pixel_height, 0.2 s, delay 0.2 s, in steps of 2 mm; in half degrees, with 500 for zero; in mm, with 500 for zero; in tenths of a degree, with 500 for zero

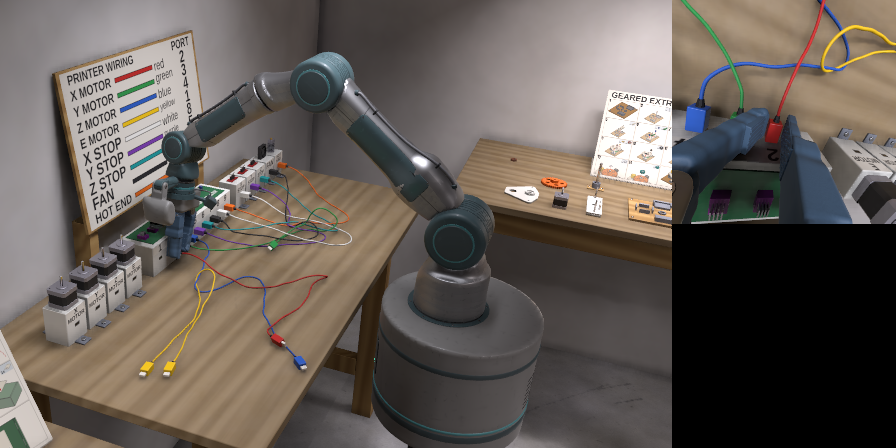R -317 817 1493, -7 98 -19, -32 -20 -92, 20. Base. Camera 1701, 3 43 90, 100 -7 0

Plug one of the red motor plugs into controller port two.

R175250442500500500498 B500500500
